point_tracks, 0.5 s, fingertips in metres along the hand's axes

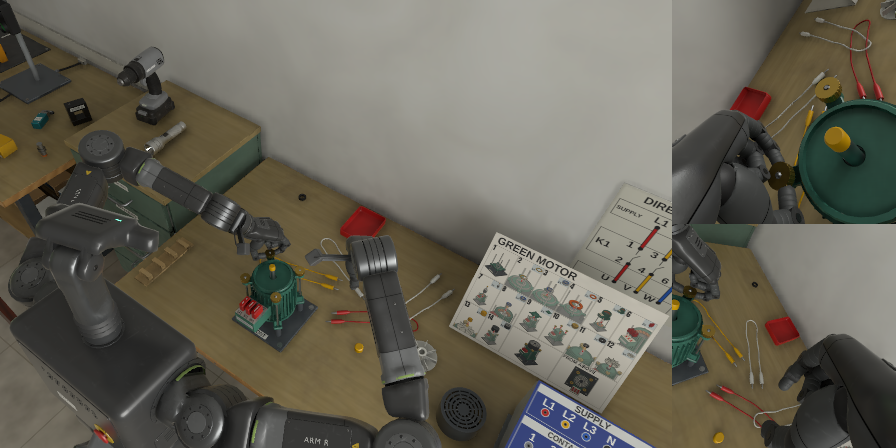R 37 107 1076, -6 66 75, -1 -75 66, 20, tips 15 22 124, 15 71 125, 7 44 74, -10 40 66, -21 39 60. L -171 83 1322, -6 66 75, -91 27 -31, 8, tips 17 -29 105, 18 -62 107, 7 -44 71, -10 -40 63, -21 -39 57. Base. Camera 1225, 5 -66 -75
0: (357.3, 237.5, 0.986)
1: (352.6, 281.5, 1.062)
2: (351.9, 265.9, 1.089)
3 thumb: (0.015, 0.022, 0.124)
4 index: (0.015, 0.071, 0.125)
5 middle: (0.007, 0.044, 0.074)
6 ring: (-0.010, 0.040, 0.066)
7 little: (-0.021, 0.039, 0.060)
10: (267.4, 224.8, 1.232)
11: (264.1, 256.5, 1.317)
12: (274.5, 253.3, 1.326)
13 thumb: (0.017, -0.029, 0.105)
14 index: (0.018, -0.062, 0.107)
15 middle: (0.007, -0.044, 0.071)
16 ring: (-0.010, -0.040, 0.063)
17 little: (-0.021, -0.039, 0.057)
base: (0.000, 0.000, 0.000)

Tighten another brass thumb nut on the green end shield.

0: (357.4, 237.6, 0.985)
1: (352.7, 281.5, 1.062)
2: (351.9, 265.9, 1.089)
3 thumb: (0.016, 0.022, 0.124)
10: (267.3, 224.6, 1.231)
11: (265.7, 255.9, 1.318)
12: (273.0, 253.7, 1.324)
13 thumb: (0.020, -0.054, 0.092)
14 index: (0.023, -0.038, 0.092)
15 middle: (0.007, -0.044, 0.065)
16 ring: (-0.010, -0.040, 0.058)
17 little: (-0.021, -0.041, 0.053)
